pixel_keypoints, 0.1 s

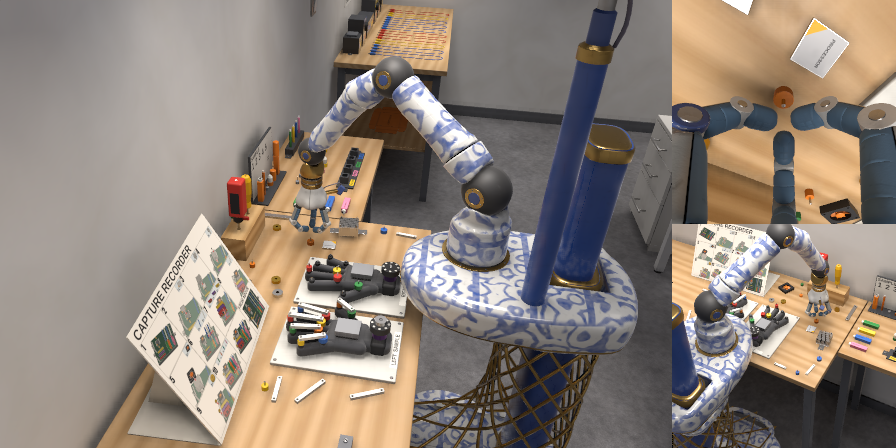R -71 17 1769, -3 85 53, -11 53 -84, 14, tips 0 -15 132, 13 7 133, -13 7 132. Base. Camera 1013, 3 -84 -54

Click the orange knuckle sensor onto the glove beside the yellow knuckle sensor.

R475455499475502502474514498t500501500i500500500m500500500
